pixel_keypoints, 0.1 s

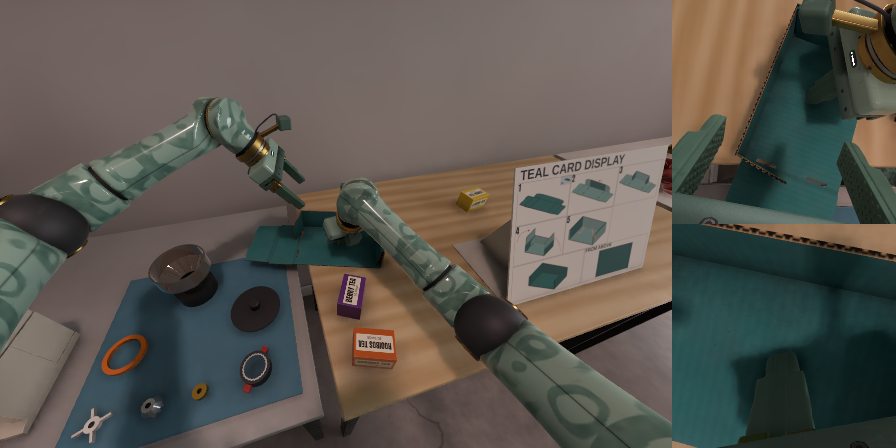R 15 47 623, -13 45 88, 93 -26 27, 0. L -89 -81 541, 58 50 64, 10 73 -67, 85. Base. Head 9 43. Camera 477, 0 -73 -68

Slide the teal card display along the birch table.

R519496519506526515513523515 L423397505462470505463429504 B500500500 E500500
